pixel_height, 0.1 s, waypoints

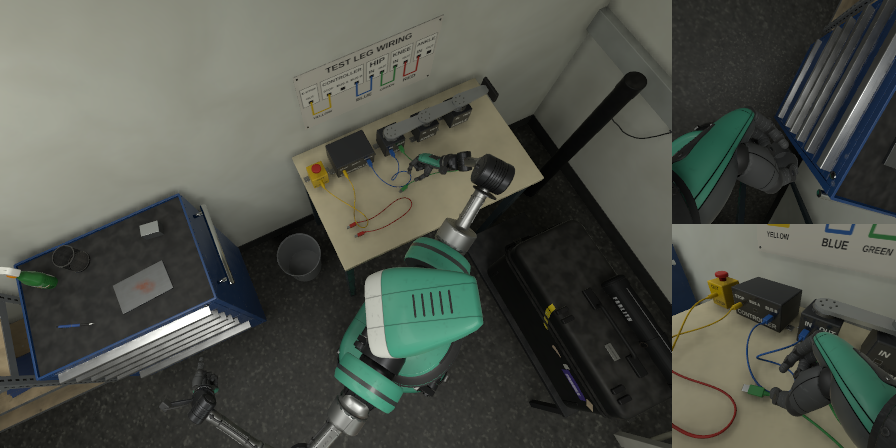R 216 1547 715, -47 83 -28, -62 -9 78, 12, tips 15 28 124, 15 66 125, 7 43 74, -10 40 66, -22 39 60. L -530 1427 -2, -19 45 87, 25 -84 49, 13, tips 15 -27 124, 15 -67 125, 6 -43 74, -10 -40 66, -22 -39 60. Base. Camera 1620, -6 95 32, 100 6 0

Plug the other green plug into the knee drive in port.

R412176063510493498501t500500500i500500500m500500500l500500500 L201363194500500500501t500500500i500500500m500500500r500500500l500500500 B500500501
